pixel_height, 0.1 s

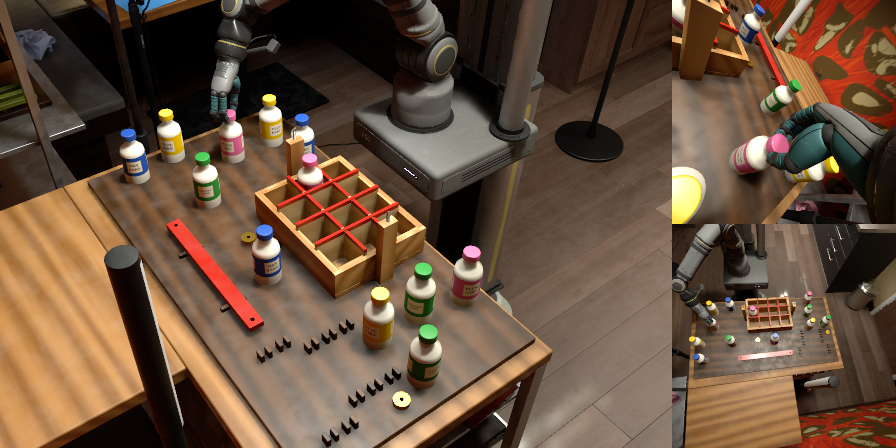R -221 850 1245, 0 100 1, -41 0 -91, 21, tips 13 22 104, 20 56 105, 5 55 105. Base. Camera 977, 0 68 73, 100 0 0

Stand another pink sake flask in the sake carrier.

R227114127500500500485t503525491i499488496m500488495 B500500500
